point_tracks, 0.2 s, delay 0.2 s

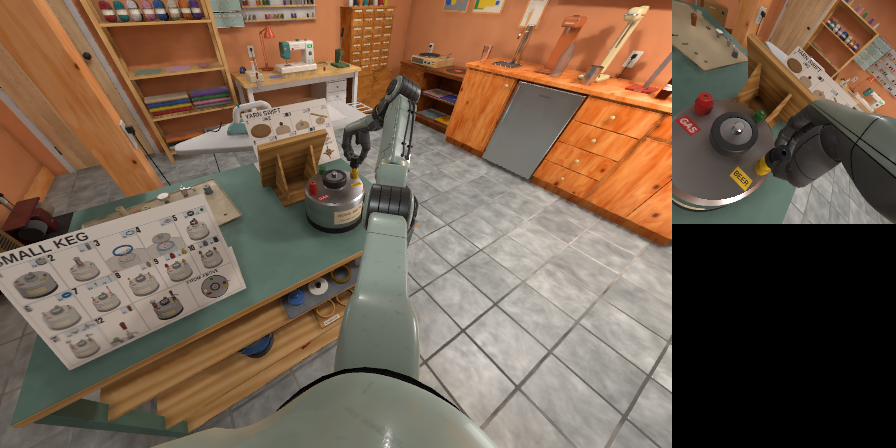R 69 -237 819, -2 69 72, -71 -52 47, 20, tips 19 35 148, 31 75 150, 8 73 150, -13 51 67. Base. Head 21 45. Camera 637, 0 -71 -71
0: (357.6, 122.5, 0.732)
1: (358.6, 158.6, 0.810)
2: (350.3, 154.3, 0.829)
3: (0.019, 0.035, 0.148)
4: (0.031, 0.075, 0.150)
5: (0.008, 0.073, 0.150)
6: (-0.013, 0.051, 0.067)
base: (0.000, 0.000, 0.000)
head: (0.368, 0.787)

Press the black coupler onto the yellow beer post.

0: (357.6, 124.3, 0.736)
1: (357.1, 159.3, 0.817)
2: (351.8, 156.6, 0.829)
3: (0.021, 0.048, 0.145)
4: (0.029, 0.066, 0.148)
5: (0.008, 0.068, 0.148)
6: (-0.013, 0.051, 0.068)
